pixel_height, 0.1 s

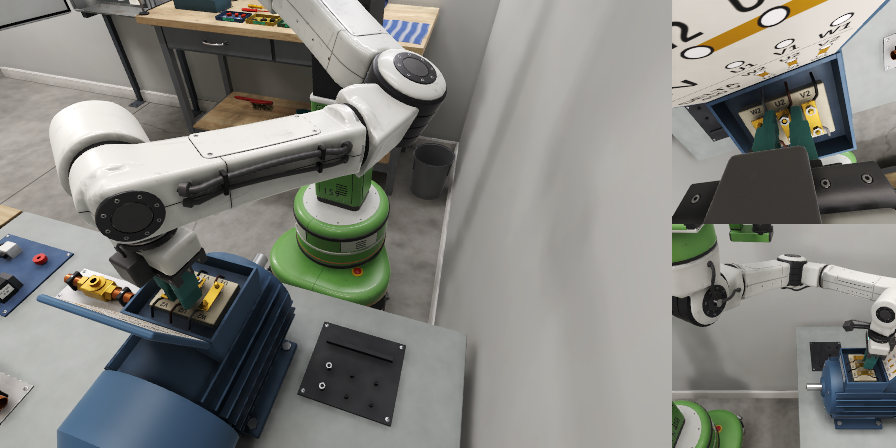R -206 404 266, 0 100 0, -88 0 47, 16. Base. Camera 664, 0 71 70, 100 0 0

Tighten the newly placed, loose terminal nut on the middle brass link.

R183291260500441500500 B500500500
